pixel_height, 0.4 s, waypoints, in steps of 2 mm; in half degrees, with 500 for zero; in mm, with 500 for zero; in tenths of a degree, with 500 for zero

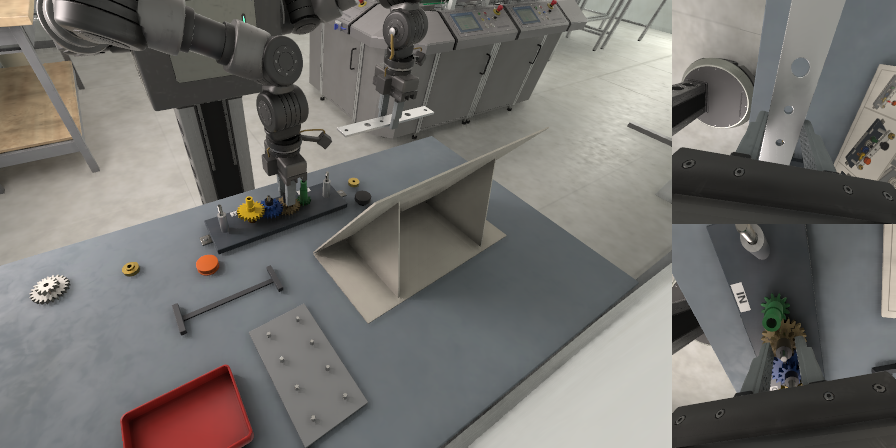R -81 495 571, 0 100 0, 51 0 -86, 28. L 160 404 779, 0 100 0, 52 0 -86, 39. Base. Camera 1401, 5 71 70, 100 -6 0

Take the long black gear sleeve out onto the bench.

R286193455500500500480 L387118499500500500490 B500500500
